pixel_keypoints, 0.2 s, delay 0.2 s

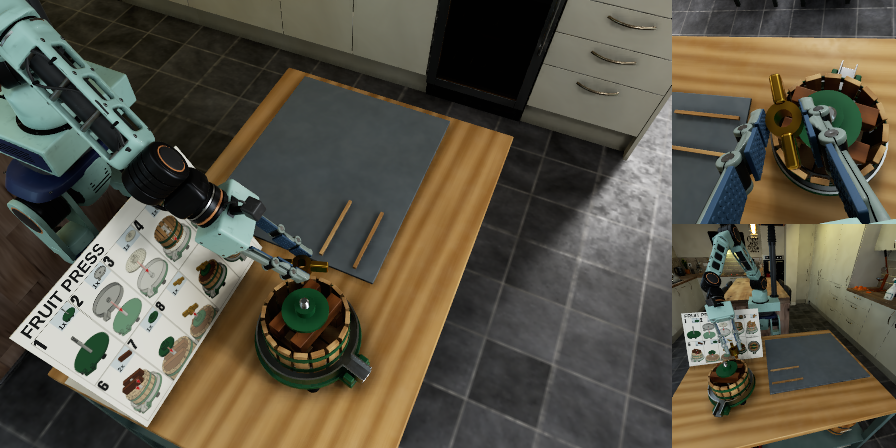R -65 64 880, 64 47 60, -8 82 -56, 33. Base. Camera 1867, 0 -57 -82

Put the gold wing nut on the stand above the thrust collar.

R408541475462586463461602484 B500500500
